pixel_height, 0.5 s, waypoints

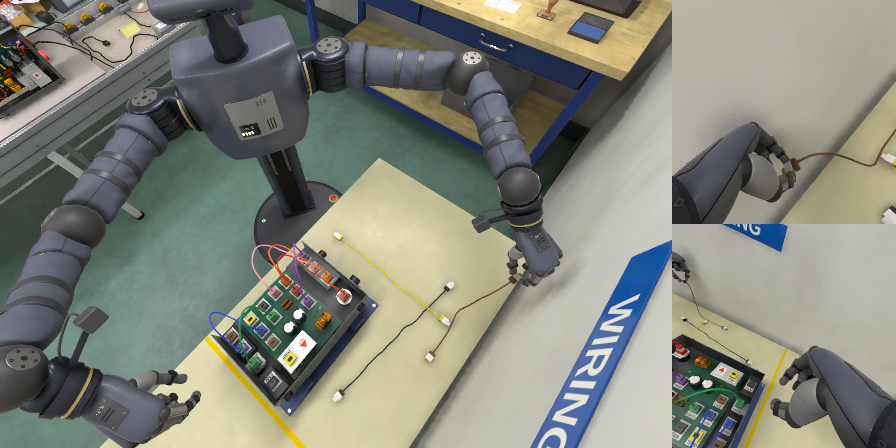R -293 554 -24, 18 96 21, 75 0 -66, 11, tips 15 28 124, 15 65 126, 7 44 74, -10 41 66, -21 39 60. L 355 707 195, 4 99 -17, -49 16 86, 4, tips 15 -33 123, 16 -59 124, 7 -45 63, -10 -42 56, -22 -42 51. Base. Camera 862, -7 90 43, 100 8 0

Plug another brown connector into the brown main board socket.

R186387308500500500499t500500500i500500500m500500500r500500500l500500500 L514307296484534497496t501491497i501508497m500500500r500500500l500500500 B500500500
